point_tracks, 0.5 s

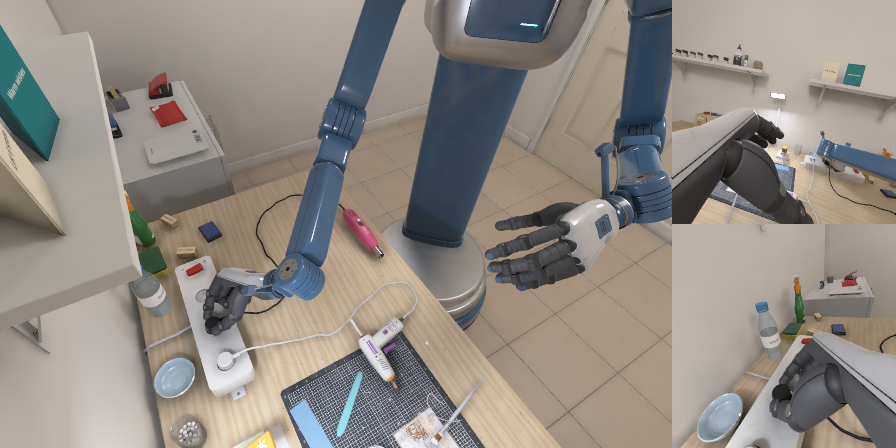R -299 234 872, -55 80 24, -62 -58 53, 15, tips 21 40 176, 21 90 178, 9 64 88, -15 61 79, -31 60 72. L 325 32 707, -80 24 55, 46 -36 82, 136, tips 21 15 175, 30 -148 177, 6 -149 178, -18 -150 173, -40 -147 146. Camera 1628, 0 -68 -73
0: (236.0, 281.7, 0.844)
1: (215.3, 324.7, 0.863)
2: (209.0, 314.2, 0.882)
3: (0.021, 0.040, 0.176)
4: (0.021, 0.090, 0.178)
5: (0.009, 0.064, 0.088)
6: (-0.015, 0.061, 0.079)
7: (-0.031, 0.060, 0.072)
10: (570.6, 225.1, 0.641)
11: (502.8, 224.9, 0.771)
12: (496.1, 256.3, 0.643)
13: (0.021, 0.015, 0.175)
14: (0.030, -0.148, 0.177)
15: (0.006, -0.149, 0.178)
16: (-0.018, -0.150, 0.173)
17: (-0.040, -0.147, 0.146)

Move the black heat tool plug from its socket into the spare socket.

0: (236.1, 279.0, 0.838)
1: (213.7, 320.1, 0.861)
2: (209.9, 314.0, 0.872)
3: (0.026, 0.077, 0.163)
4: (0.028, 0.054, 0.164)
5: (0.009, 0.065, 0.087)
6: (-0.015, 0.062, 0.077)
7: (-0.031, 0.060, 0.071)
10: (571.2, 224.6, 0.641)
11: (503.3, 224.6, 0.771)
12: (496.8, 255.8, 0.644)
